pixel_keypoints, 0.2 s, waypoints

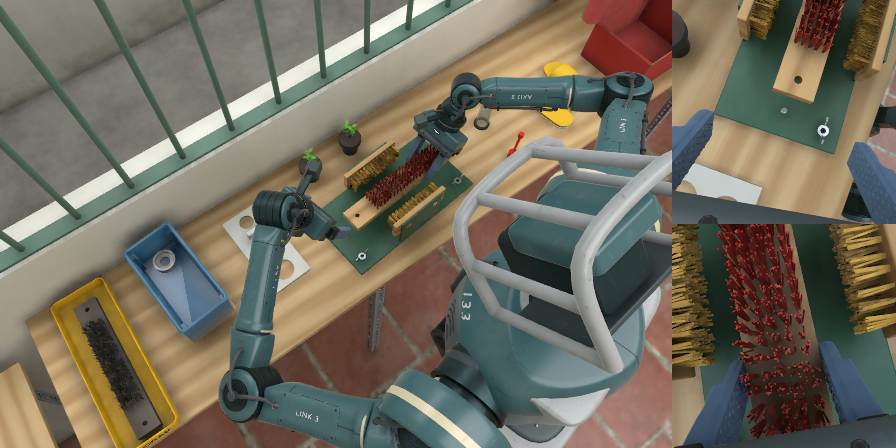R 197 -136 1267, -35 67 65, -65 -68 35, 51. L -23 -17 1107, 38 3 92, 73 60 -32, 100. Base. Camera 1166, -4 -43 -90

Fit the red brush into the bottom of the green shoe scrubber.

R608354505592426506573401503 L477465514523503510484445512 B500500500
